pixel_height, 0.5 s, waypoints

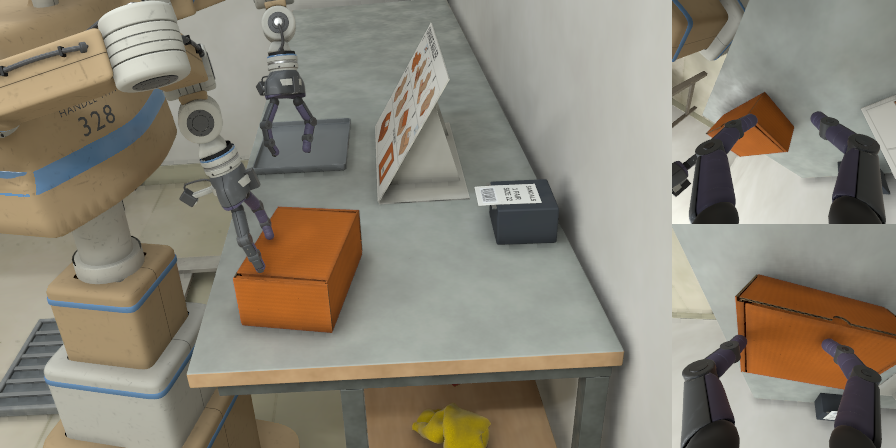R -171 608 1008, 29 96 -7, 5 6 100, 89, tips 0 -52 147, 0 53 146. L -137 565 1310, 2 92 -40, 71 27 65, 63, tips 0 40 146, 0 -40 147. Base. Camera 726, -4 49 87, 100 8 0

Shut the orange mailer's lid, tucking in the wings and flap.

R262250112492500502504t500500500i500504499 L290146161500500500499t500500500i500500500 B500500500
